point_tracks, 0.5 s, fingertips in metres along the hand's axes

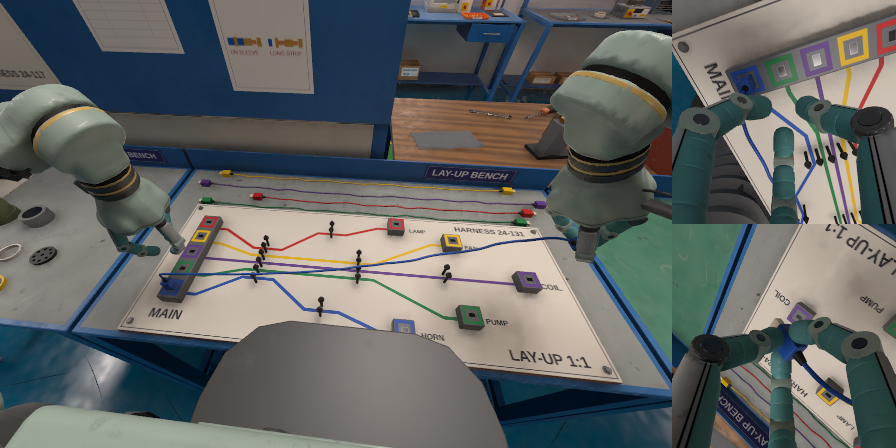R 368 26 375, 49 61 62, -87 26 42, 10, tips 0 -9 144, 14 5 146, -15 6 146. L -319 37 477, -8 60 80, -12 -80 59, 22, tips 0 19 146, 17 -10 146, -16 -10 147. Base. Camera 1340, 0 -66 -75
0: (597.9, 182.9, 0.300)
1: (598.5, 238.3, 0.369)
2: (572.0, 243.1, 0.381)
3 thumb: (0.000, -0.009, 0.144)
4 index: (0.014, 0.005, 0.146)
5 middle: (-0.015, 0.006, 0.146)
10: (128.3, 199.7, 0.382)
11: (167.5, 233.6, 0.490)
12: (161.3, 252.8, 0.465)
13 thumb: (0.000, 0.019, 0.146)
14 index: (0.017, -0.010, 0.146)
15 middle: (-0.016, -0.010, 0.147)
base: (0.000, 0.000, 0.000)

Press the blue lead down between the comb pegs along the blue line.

0: (600.0, 182.4, 0.300)
1: (596.2, 239.0, 0.370)
2: (578.2, 242.1, 0.379)
3 thumb: (0.001, -0.008, 0.144)
4 index: (0.000, 0.002, 0.139)
5 middle: (-0.001, 0.003, 0.140)
10: (165.2, 207.9, 0.368)
11: (183.5, 240.1, 0.471)
12: (186.4, 251.5, 0.461)
13 thumb: (0.000, 0.011, 0.146)
14 index: (0.009, -0.005, 0.147)
15 middle: (-0.007, -0.004, 0.147)
